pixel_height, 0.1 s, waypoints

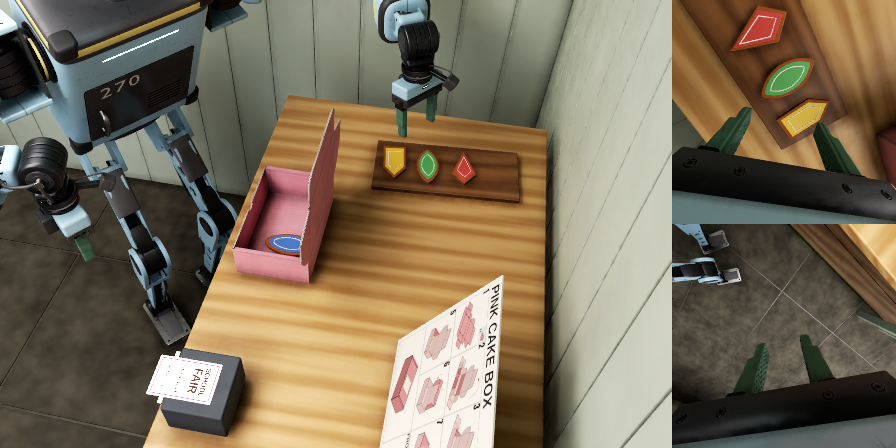R -477 956 754, 0 100 0, 63 0 -78, 40. L 180 1001 1142, 6 99 -13, -77 -4 -63, 78. Base. Camera 1118, 0 77 64, 100 1 0

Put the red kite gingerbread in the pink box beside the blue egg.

R081245162500500500500 L434126115496531496500 B500500500
